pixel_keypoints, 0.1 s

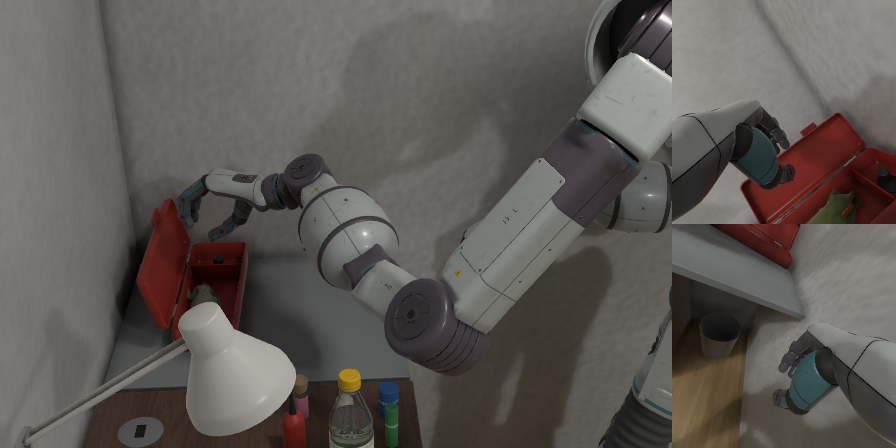R 310 118 2025, 4 88 47, -91 -17 39, 32, tips 21 32 153, 30 84 155, 6 84 154. L -247 1 1823, -53 67 52, 81 59 7, 28, tips 22 -34 153, 30 -83 155, 6 -82 154. Base. Camera 1043, -4 -88 -47

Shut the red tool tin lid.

R648508500659587499633579501t500499500i500501500m500500500 L380438502360514502341494502t500500500i500500500m500500500 B500500500
